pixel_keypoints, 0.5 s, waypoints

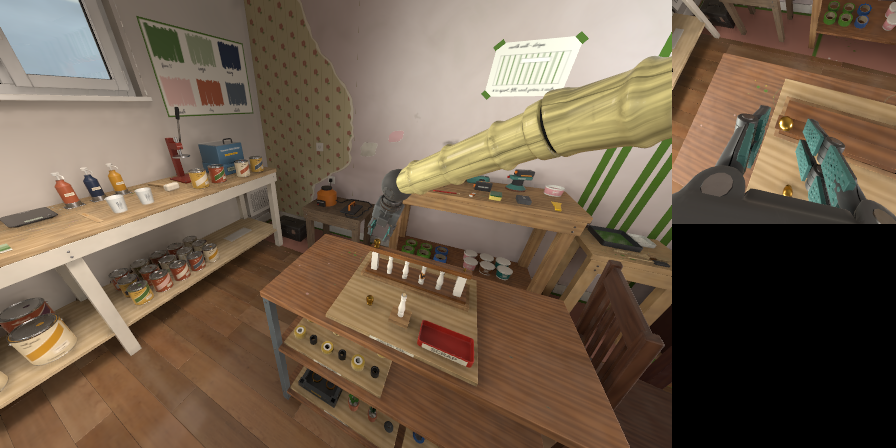R 158 23 799, -4 55 83, 87 42 -24, 46. Camera 1407, 0 -88 -47

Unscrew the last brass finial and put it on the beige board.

R545472600533511549549519536
